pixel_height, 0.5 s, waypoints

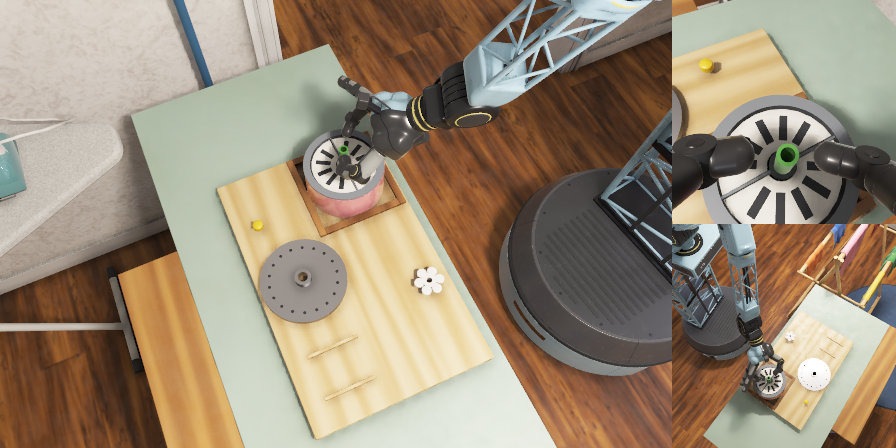R -18 911 588, -71 69 12, 12 -4 99, 40, tips 0 -33 158, 30 124 157, 0 31 160, -30 122 160. Camera 1076, -3 90 43, 100 3 0

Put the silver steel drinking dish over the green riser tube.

R324183200498479485503t500499500i500499501m500501500r500504496
